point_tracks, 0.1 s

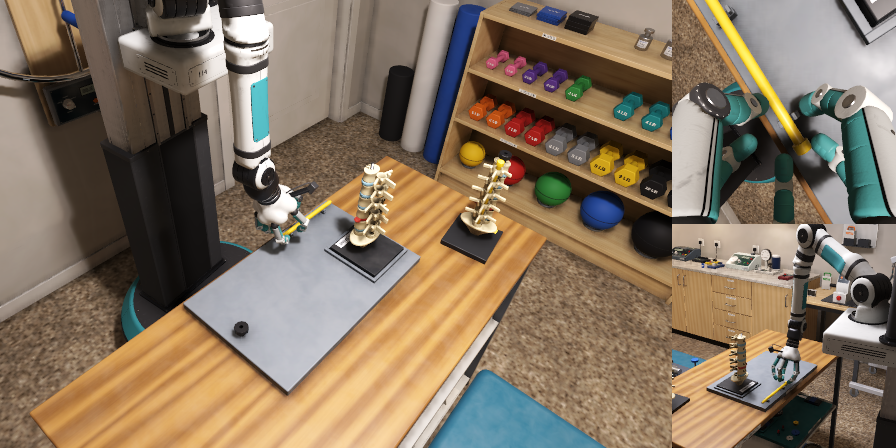R -124 2 1238, 19 45 87, -60 76 -26, 52, tips 0 -34 147, 32 -10 147, 20 27 147, -20 27 147, -32 -10 147. Base. Camera 921, 8 -73 -68
0: (271.7, 200.2, 1.133)
1: (294.7, 213.0, 1.247)
2: (276.9, 234.4, 1.228)
3: (0.000, -0.034, 0.147)
4: (0.032, -0.010, 0.147)
5: (0.020, 0.027, 0.147)
6: (-0.020, 0.027, 0.147)
7: (-0.032, -0.010, 0.147)
base: (0.000, 0.000, 0.000)

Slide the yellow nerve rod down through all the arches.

0: (271.2, 205.0, 1.143)
1: (294.1, 217.3, 1.257)
2: (276.4, 238.7, 1.238)
4: (0.033, -0.010, 0.147)
5: (0.019, 0.028, 0.147)
6: (-0.020, 0.028, 0.147)
7: (-0.032, -0.011, 0.147)
